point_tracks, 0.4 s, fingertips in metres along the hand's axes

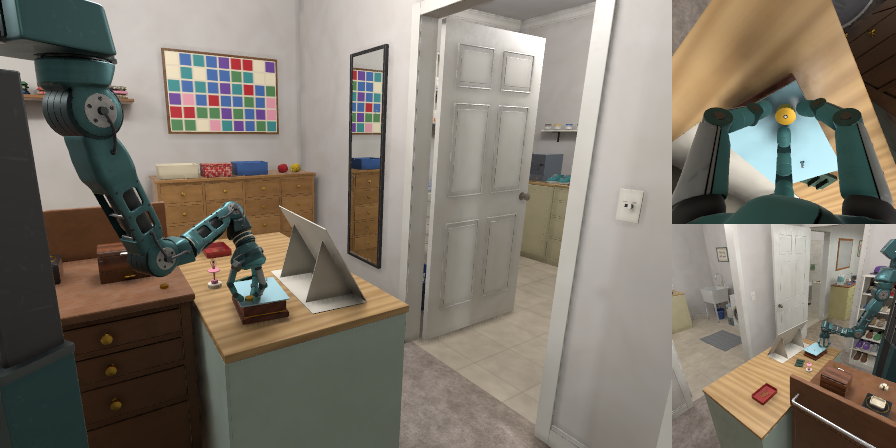R -250 208 1149, 0 98 22, -80 -13 58, 34, tips 0 -25 152, 22 13 152, -21 12 152. Base. Camera 545, 1 -97 -23
0: (247.3, 255.0, 1.122)
1: (255.6, 296.6, 1.133)
2: (243.1, 292.1, 1.164)
3 thumb: (0.000, -0.025, 0.152)
4 index: (0.022, 0.013, 0.152)
5 middle: (-0.021, 0.012, 0.152)
base: (0.000, 0.000, 0.000)

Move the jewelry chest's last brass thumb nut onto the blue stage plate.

0: (236.8, 241.1, 1.120)
1: (246.6, 282.1, 1.137)
2: (232.0, 279.0, 1.161)
3 thumb: (0.000, -0.026, 0.152)
4 index: (0.023, 0.013, 0.153)
5 middle: (-0.022, 0.012, 0.152)
